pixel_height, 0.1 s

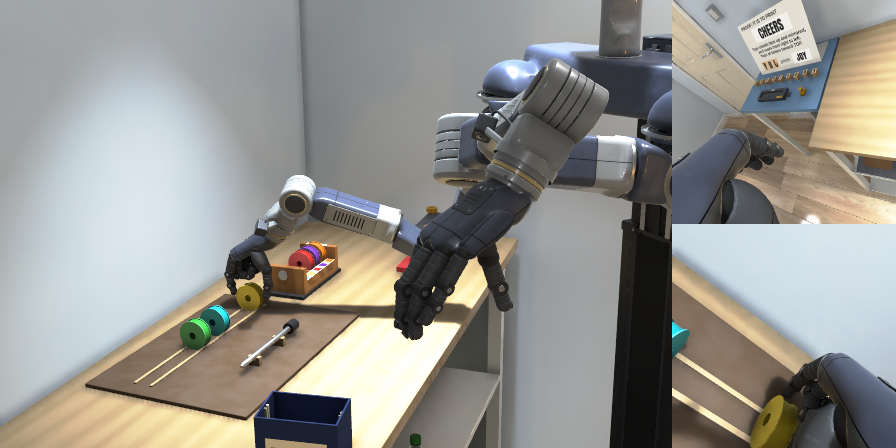R -196 634 1693, 0 100 0, -91 0 42, 40, tips 15 9 124, 15 85 126, 6 44 74, -10 40 66, -22 39 59. L 112 343 842, 0 100 0, 92 0 39, 96, tips 15 12 123, 21 -106 124, 4 -106 125, -13 -107 122, -28 -104 102. Base. Camera 682, -1 28 96, 100 3 0

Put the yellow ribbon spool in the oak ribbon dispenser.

R249292044500500500495t500504500i500496500m500500500r500500500l500500500 L454309339500500500500 B500500500
